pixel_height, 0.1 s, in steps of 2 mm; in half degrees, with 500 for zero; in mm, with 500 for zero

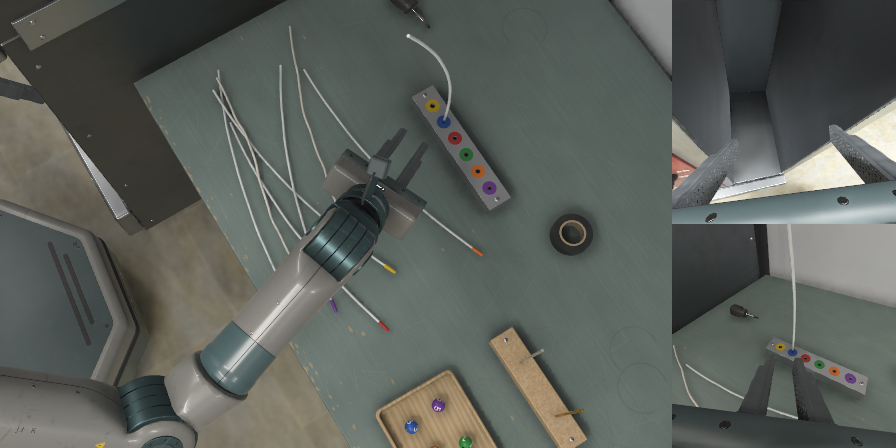R 109 1178 446, 40 58 71, 83 11 -55, 26. L -518 1355 652, 68 73 5, 41 -32 -86, 128. Camera 2096, 0 96 27, 100 0 0

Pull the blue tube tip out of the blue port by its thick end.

R426128446484507502500 L029068371500500500500
